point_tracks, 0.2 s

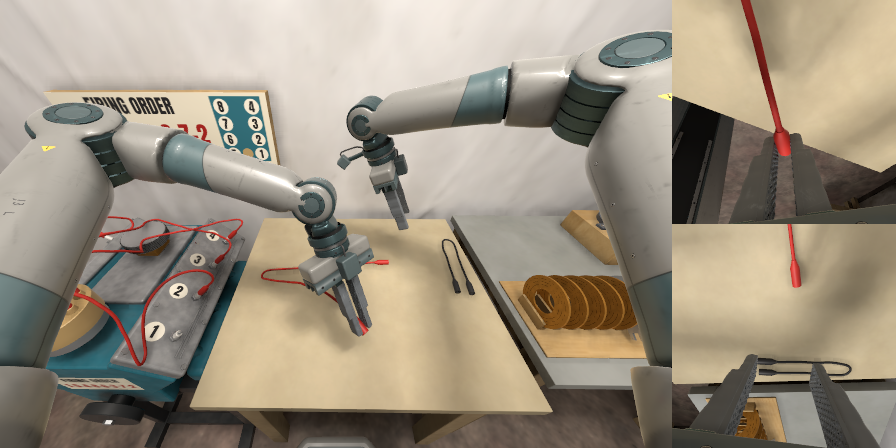R 174 -19 594, 43 76 49, 26 -62 74, 56. L 48 196 448, 32 91 26, 77 -41 48, 14. Base. Head 0 40. Camera 572, 0 -76 -65
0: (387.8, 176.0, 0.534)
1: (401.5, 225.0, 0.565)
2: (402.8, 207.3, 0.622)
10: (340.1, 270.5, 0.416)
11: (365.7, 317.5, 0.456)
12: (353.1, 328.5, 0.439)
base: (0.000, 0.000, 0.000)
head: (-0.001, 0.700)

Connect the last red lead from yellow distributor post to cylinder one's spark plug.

0: (354.7, 197.5, 0.580)
1: (374.9, 240.4, 0.604)
2: (378.1, 222.4, 0.660)
10: (339.9, 270.7, 0.416)
11: (362.9, 319.9, 0.452)
12: (355.5, 326.4, 0.442)
head: (0.000, 0.699)
